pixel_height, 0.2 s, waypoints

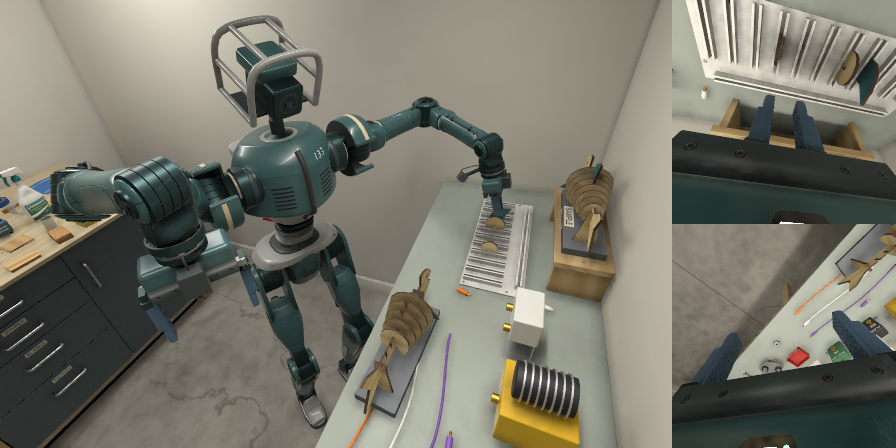R -224 378 338, 0 100 0, 89 0 45, 110. L 424 639 894, 23 97 -12, 46 1 89, 24. Base. Camera 811, -7 58 81, 99 12 0

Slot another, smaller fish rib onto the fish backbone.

R213313433500499500500 L497203128500507499500 B500500500
